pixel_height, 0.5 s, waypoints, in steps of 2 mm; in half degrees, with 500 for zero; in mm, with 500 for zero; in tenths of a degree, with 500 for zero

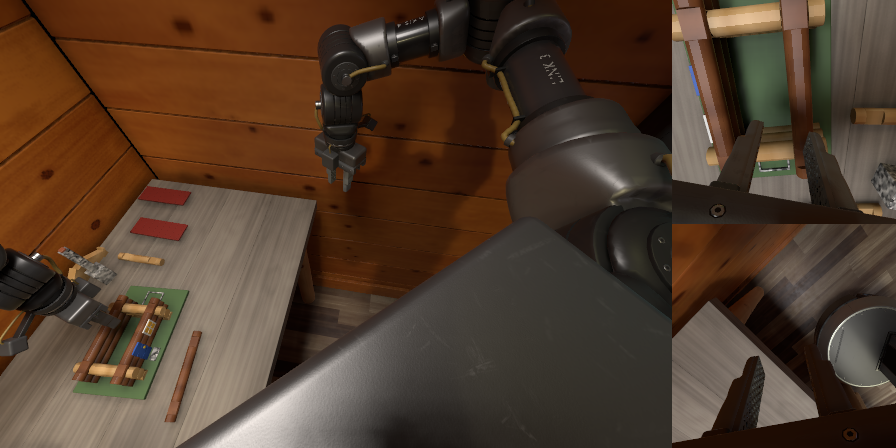R 9 494 475, 0 100 0, 78 0 -62, 36. L -501 600 172, 0 100 0, -92 0 40, 36. Base. Camera 1501, 0 82 57, 100 0 0

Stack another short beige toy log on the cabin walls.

R339181503500500500500 L079308449500567500500 B500500500
